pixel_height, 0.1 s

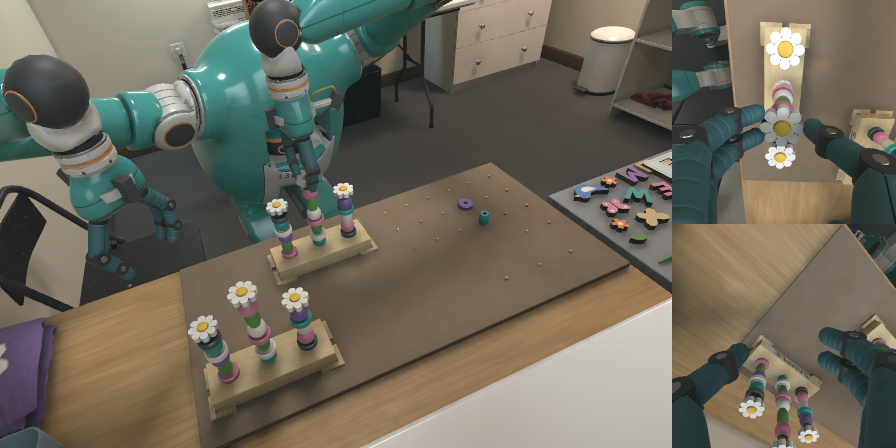R -312 367 402, 0 100 1, 40 -1 92, 60, tips 0 -39 145, 12 38 147, -12 38 146. L -95 377 568, 1 100 0, 36 0 -93, 32, tips 0 25 145, 12 -24 146, -12 -25 146. Base. Camera 581, -8 65 75, 99 12 0

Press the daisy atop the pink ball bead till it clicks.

R146250215500500500501t500500500i500500500m500500501 L306174205500500500506t500503500i500497500m500497500 B500500500
